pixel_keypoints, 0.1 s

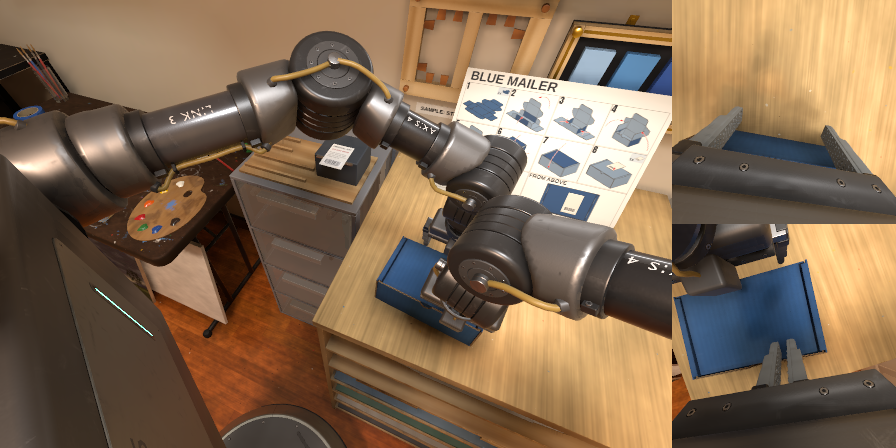R 208 145 554, 23 36 91, 85 39 -37, 10. L 251 58 669, 19 42 89, 84 39 -37, 110. Base. Camera 584, -3 -65 -76

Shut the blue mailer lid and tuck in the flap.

R630597472610608479630623474 L612470471627523486585498466 B500500500
